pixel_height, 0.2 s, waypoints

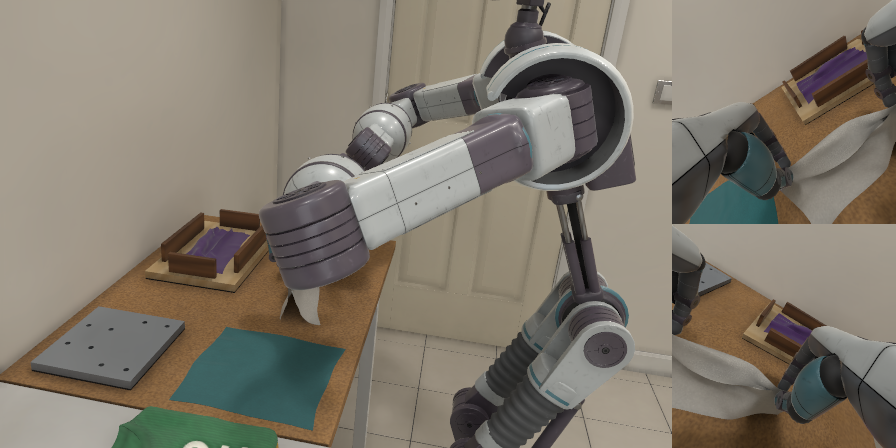R -22 578 1397, -1 100 -5, -97 1 23, 0, tips 22 49 151, 25 70 153, 9 55 79. L -66 578 1208, 2 100 4, 97 -1 -23, 0, tips 22 -49 152, 25 -68 153, 9 -56 78. Base. Camera 697, 2 36 93, 100 -6 0

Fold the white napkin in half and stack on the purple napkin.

R308219148499499498501t500502499i500498499m500499500 L284249146500500500500t501496499i501504499m500500500 B500500500
